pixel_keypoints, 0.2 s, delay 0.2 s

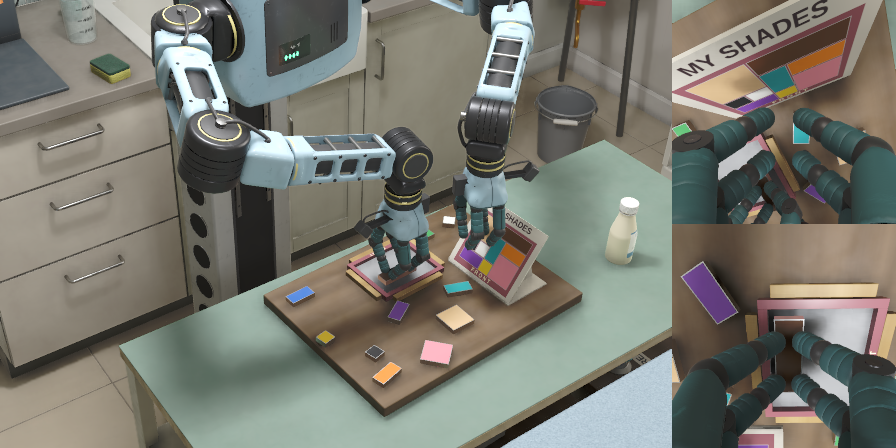R 105 69 1712, 0 80 61, -60 -48 63, 4, tips 19 -7 131, 19 14 131, -19 14 131, -19 -7 131. L 232 18 1691, 0 79 61, 24 59 -77, 12, tips 19 14 131, 19 -14 131, -19 -14 131, -19 15 131. Base. Camera 1154, 0 -80 -61

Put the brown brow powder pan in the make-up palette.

R566477499566568500559559499t500508496i500485494m500486494r500513494 L646425500643525499635505501t500500500i500500500m500500500r500500500 B500500500
